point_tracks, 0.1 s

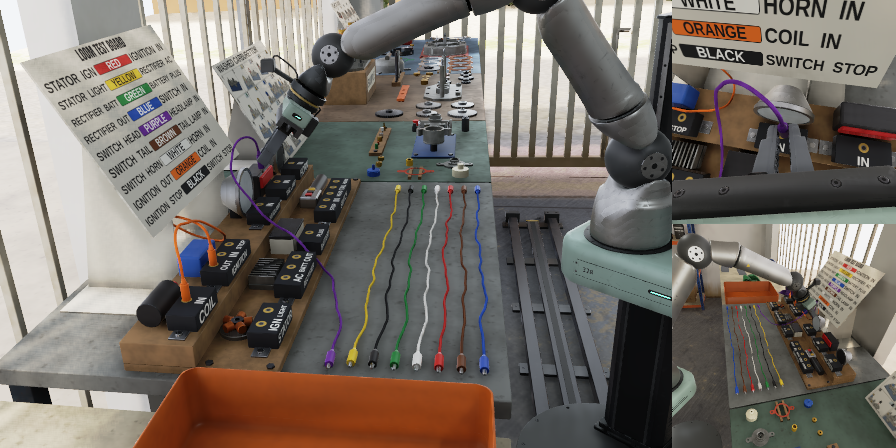R -132 -125 1264, -57 77 27, -7 -38 92, 10. Base. Camera 527, -5 -92 -39
0: (299.9, 102.5, 1.231)
1: (263.7, 158.1, 1.250)
2: (264.2, 153.5, 1.278)
base: (0.000, 0.000, 0.000)

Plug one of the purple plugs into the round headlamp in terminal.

0: (299.8, 121.5, 1.230)
1: (260.7, 173.0, 1.258)
2: (261.9, 169.5, 1.277)
